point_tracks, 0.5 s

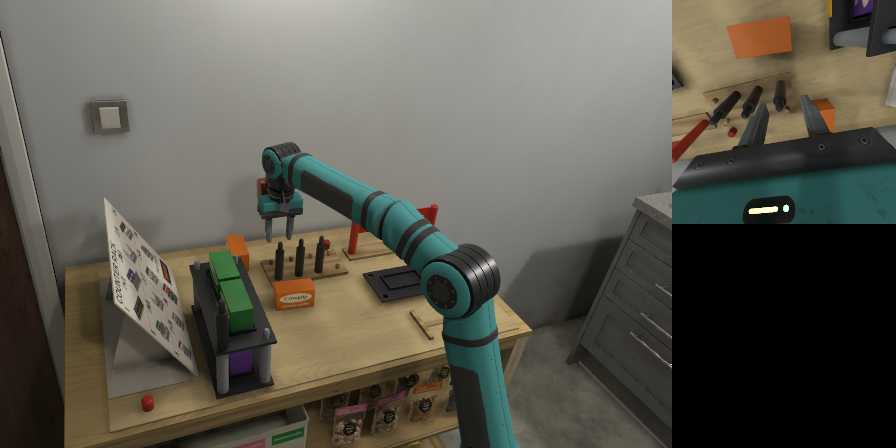R -155 32 1441, -10 85 52, -92 13 -38, 45. Camera 985, 10 -84 -53
0: (279.8, 196.2, 1.378)
1: (289.2, 233.3, 1.453)
2: (266.2, 236.6, 1.429)

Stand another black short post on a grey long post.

0: (282.1, 194.9, 1.399)
1: (291.4, 231.4, 1.475)
2: (268.8, 234.6, 1.450)
